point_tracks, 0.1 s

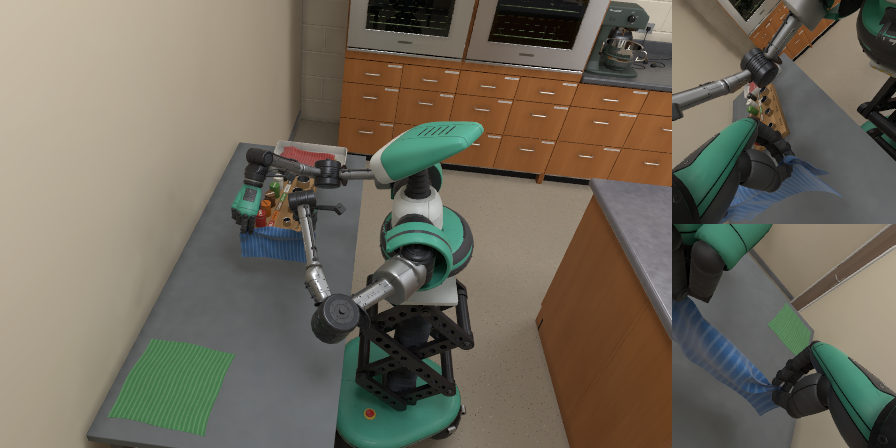R -266 16 1517, -23 74 63, -10 63 -77, 1, tips 15 34 125, 24 51 126, 5 49 125, -10 43 56, -22 42 51. L -83 26 1503, -10 77 62, -9 62 -78, 0, tips 14 -42 122, 24 -55 125, 6 -55 124, -10 -43 56, -22 -42 51. Base. Camera 1190, 7 -78 -62
0: (252.4, 197.7, 1.442)
1: (248.3, 226.1, 1.525)
2: (246.6, 230.5, 1.509)
3: (0.015, 0.034, 0.125)
4: (0.024, 0.051, 0.126)
5: (0.005, 0.049, 0.125)
6: (-0.010, 0.043, 0.056)
7: (-0.022, 0.042, 0.051)
10: (310.3, 199.7, 1.428)
11: (307.1, 233.8, 1.495)
12: (308.0, 229.6, 1.510)
13: (0.014, -0.042, 0.122)
14: (0.024, -0.055, 0.125)
15: (0.006, -0.055, 0.124)
16: (-0.010, -0.043, 0.056)
17: (-0.022, -0.042, 0.051)
base: (0.000, 0.000, 0.000)

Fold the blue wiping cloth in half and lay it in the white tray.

0: (253.0, 197.2, 1.443)
1: (248.5, 225.8, 1.526)
2: (247.0, 229.9, 1.510)
3: (0.016, 0.052, 0.118)
4: (0.021, 0.041, 0.122)
5: (0.005, 0.042, 0.121)
7: (-0.021, 0.042, 0.051)
10: (310.4, 199.4, 1.429)
11: (307.2, 233.6, 1.496)
12: (308.1, 229.4, 1.512)
13: (0.017, -0.054, 0.118)
14: (0.023, -0.048, 0.123)
15: (0.006, -0.049, 0.121)
16: (-0.010, -0.042, 0.056)
17: (-0.021, -0.042, 0.052)
base: (0.000, -0.043, 0.000)
